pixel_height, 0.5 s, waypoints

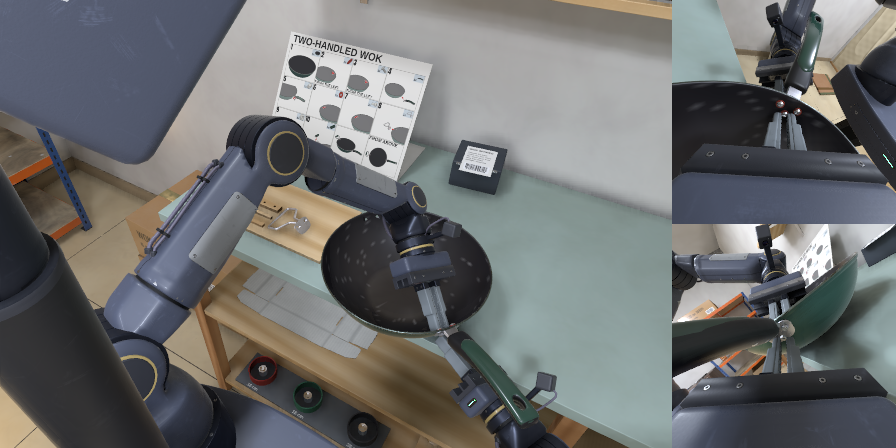R 191 691 461, -51 -10 86, 70 53 48, 7. L 180 678 492, 25 54 -81, -81 -34 -48, 8. Base. Camera 746, 0 67 74, 100 0 0

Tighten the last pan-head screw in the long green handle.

R444339057511511472497 L439325066515516463493 B500500500
